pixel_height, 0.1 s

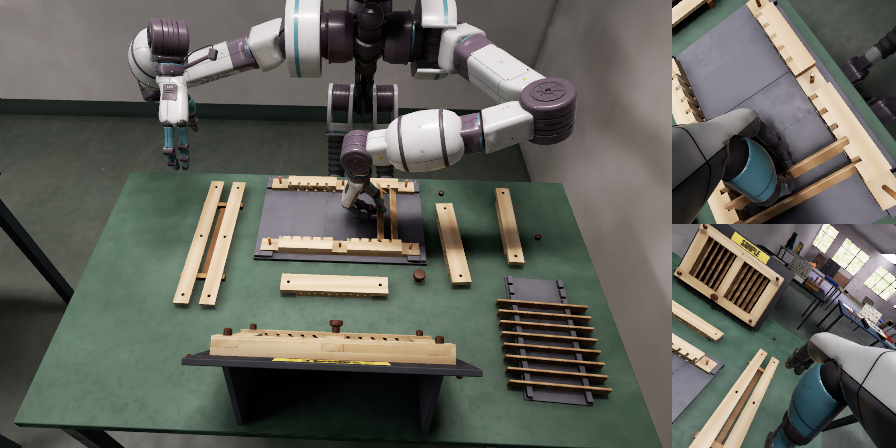R -377 776 921, 0 100 0, -3 0 -100, 119, tips 21 -14 152, 30 130 154, 6 130 155. L 119 1015 910, 68 73 -1, 73 -68 -1, 3, tips 21 -46 153, 34 -69 155, 9 -70 154. Base. Camera 1055, 0 76 65, 100 0 0

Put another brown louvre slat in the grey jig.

R187143279t500500500i500500500m500500500 L376209040500500500502t500501500i499499500m500499500 B500500500
